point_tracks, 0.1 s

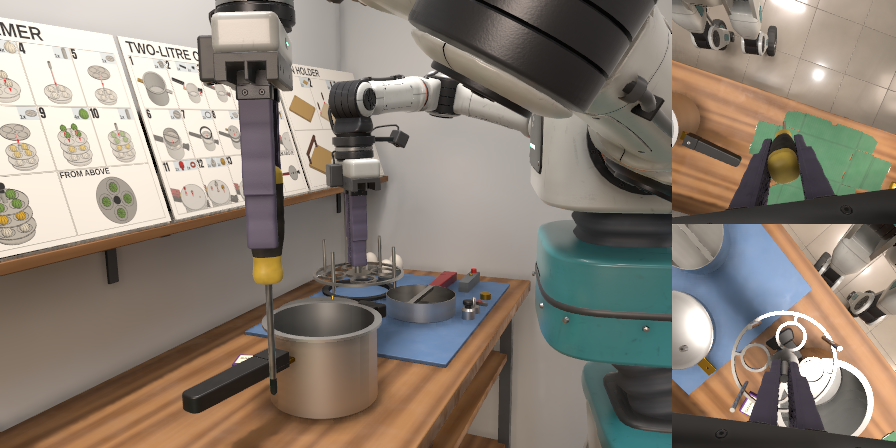R 36 56 985, 4 99 17, 25 15 -96, 11. L -60 5 499, 3 99 16, 0 16 -99, 29. Base. Camera 412, -3 -99 -16
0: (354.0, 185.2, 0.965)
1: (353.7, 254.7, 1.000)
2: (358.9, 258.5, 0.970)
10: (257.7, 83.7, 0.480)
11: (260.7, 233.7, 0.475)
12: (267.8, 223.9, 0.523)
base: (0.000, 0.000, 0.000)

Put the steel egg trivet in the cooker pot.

0: (344.2, 187.1, 0.935)
1: (347.5, 259.3, 0.964)
2: (345.2, 262.1, 0.945)
10: (257.8, 82.6, 0.480)
11: (263.1, 229.6, 0.489)
12: (266.0, 225.6, 0.509)
